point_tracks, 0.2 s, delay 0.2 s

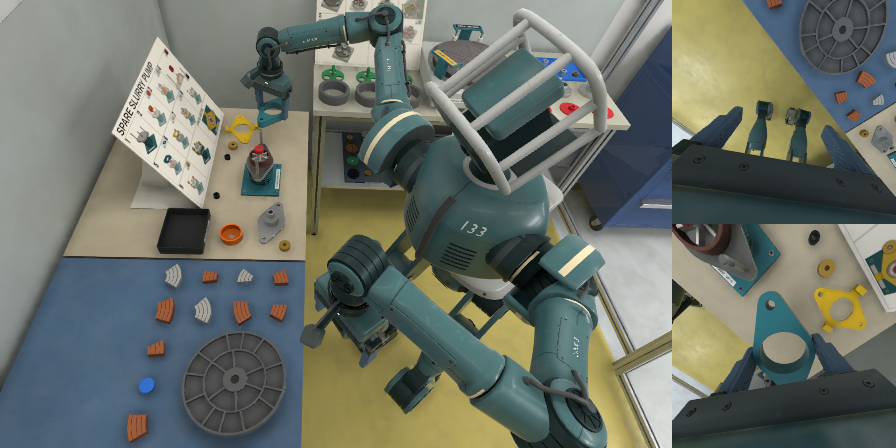R -189 -339 1208, -7 62 78, -88 -40 24, 75. L 11 179 677, -8 61 79, -61 -66 45, 110. Base. Camera 889, 8 -61 -79
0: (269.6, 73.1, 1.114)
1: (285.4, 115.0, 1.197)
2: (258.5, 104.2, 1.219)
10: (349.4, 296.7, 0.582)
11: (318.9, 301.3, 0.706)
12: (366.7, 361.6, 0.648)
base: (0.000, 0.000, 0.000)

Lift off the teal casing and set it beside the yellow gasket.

0: (271.5, 101.2, 1.189)
1: (284.9, 138.2, 1.273)
2: (262.3, 128.4, 1.294)
10: (349.3, 296.9, 0.582)
11: (318.8, 301.4, 0.706)
12: (366.6, 361.8, 0.648)
